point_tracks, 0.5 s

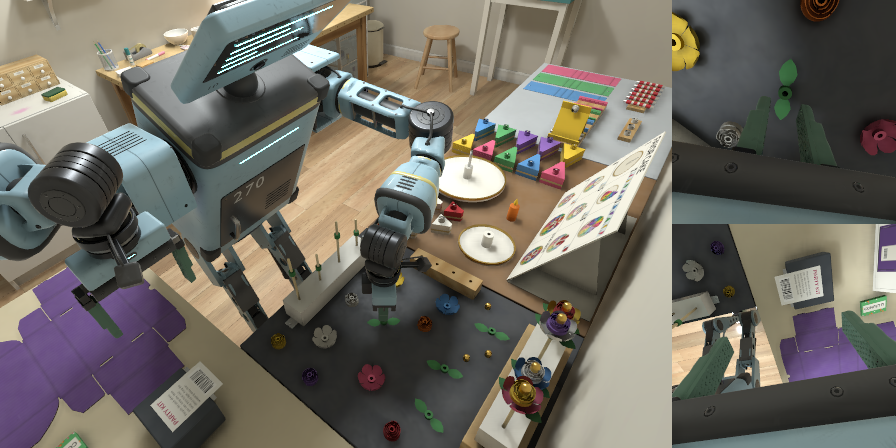R -264 108 578, 7 73 68, -65 56 -52, 110. L 106 192 904, 7 72 69, -5 69 -72, 28. Base. Camera 819, -7 -73 -68
0: (114.3, 240.3, 0.496)
1: (189.5, 270.5, 0.612)
2: (109.2, 329.6, 0.544)
10: (382.4, 274.5, 0.821)
11: (382.3, 317.3, 0.886)
12: (381.6, 299.2, 0.921)
base: (0.000, 0.000, 0.000)

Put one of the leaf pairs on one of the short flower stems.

0: (113.9, 239.9, 0.495)
1: (189.3, 270.2, 0.611)
2: (108.9, 329.3, 0.544)
10: (383.8, 279.6, 0.832)
11: (384.6, 321.6, 0.897)
12: (382.5, 303.7, 0.932)
